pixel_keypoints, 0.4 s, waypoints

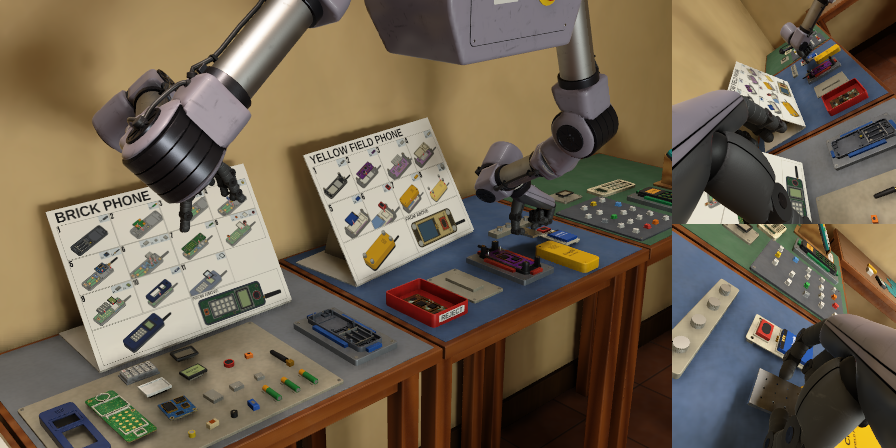R 447 21 1917, 3 93 36, 86 -21 46, 17, tips 15 24 109, 23 67 110, 5 45 64, -12 42 57, -28 39 52. L -209 -24 1386, 16 88 45, -64 45 -63, 96, tips 15 12 123, 26 -105 124, 5 -106 125, -16 -106 122, -40 -102 103. Base. Camera 767, -3 -93 -36

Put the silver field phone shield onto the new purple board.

R686443471679520474686517470t500502499i500496498m500500500r500500500l500500500 L358378500349499500400454500t500500500m500500500
